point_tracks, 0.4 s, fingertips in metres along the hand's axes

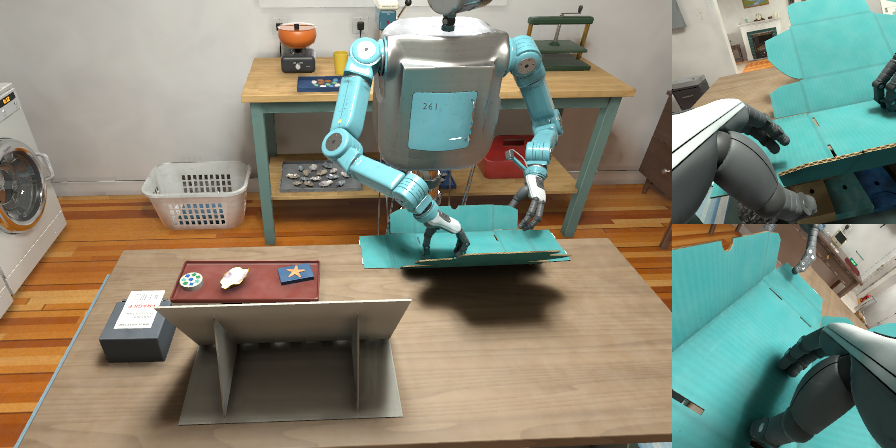R 289 72 1291, 1 83 56, 100 0 -1, 65, tips 15 7 124, 21 86 125, 4 87 125. L 522 -14 1378, -51 82 26, -24 -43 87, 64, tips 15 -8 124, 21 -86 126, 4 -87 125. Base. Camera 1592, 0 -82 -57
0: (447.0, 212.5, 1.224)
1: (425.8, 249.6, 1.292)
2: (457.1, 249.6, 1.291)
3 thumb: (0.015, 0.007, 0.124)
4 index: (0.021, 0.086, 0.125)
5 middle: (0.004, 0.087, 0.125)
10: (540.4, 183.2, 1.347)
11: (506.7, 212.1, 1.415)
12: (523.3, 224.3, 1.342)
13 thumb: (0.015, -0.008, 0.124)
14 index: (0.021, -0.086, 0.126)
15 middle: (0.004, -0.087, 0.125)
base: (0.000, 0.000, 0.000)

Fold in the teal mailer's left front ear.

0: (445.8, 216.9, 1.233)
1: (427.3, 253.3, 1.301)
2: (453.0, 253.2, 1.301)
3 thumb: (0.008, 0.013, 0.124)
4 index: (0.022, 0.086, 0.125)
5 middle: (0.005, 0.089, 0.127)
10: (543.7, 185.2, 1.332)
11: (509.0, 213.6, 1.402)
12: (525.4, 226.5, 1.329)
13 thumb: (0.014, -0.008, 0.124)
15 middle: (0.004, -0.086, 0.125)
